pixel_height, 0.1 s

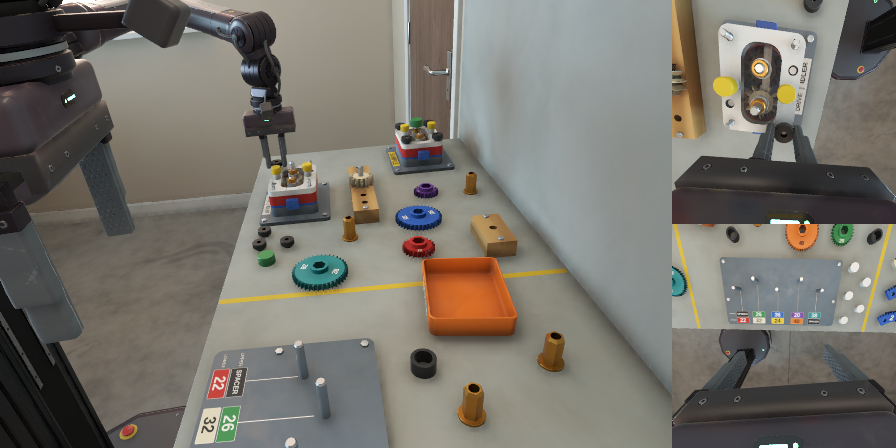R -180 156 254, 0 100 0, 14 0 -99, 110. L -175 380 996, 0 100 -1, -100 0 -6, 25. Base. Camera 470, -4 49 87, 100 9 0

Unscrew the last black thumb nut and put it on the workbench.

R090260314500500500500 L275160092500441500490 B500500500
